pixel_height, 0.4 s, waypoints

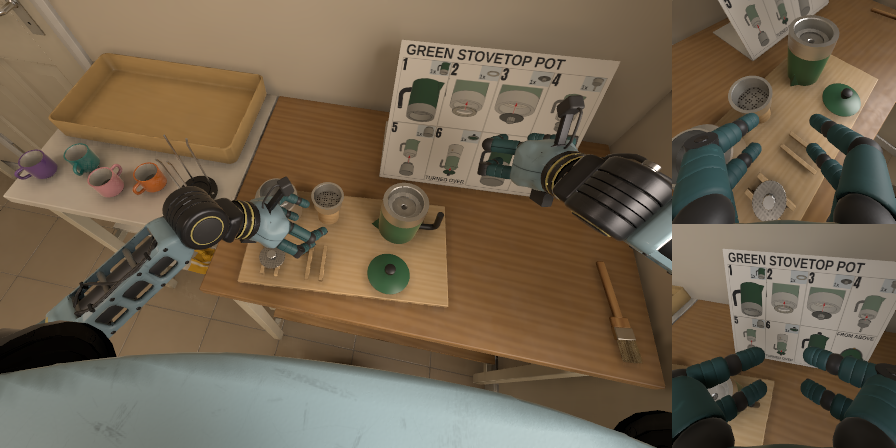R 288 417 364, -3 57 82, 100 0 4, 32, tips 19 -24 109, 19 24 109, -19 24 109, -19 -24 109. L -56 545 290, 60 72 34, 51 -2 -86, 52, tips 18 34 131, 19 -34 131, -19 -34 131, -19 34 131. Base. Head 8 62. Camera 673, 0 88 47, 100 0 0

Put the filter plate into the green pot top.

R509146256500500500501i500500500m500500500r500500500 L265241092499483504503t500502500i500498500m500498500r500502500 B500500500
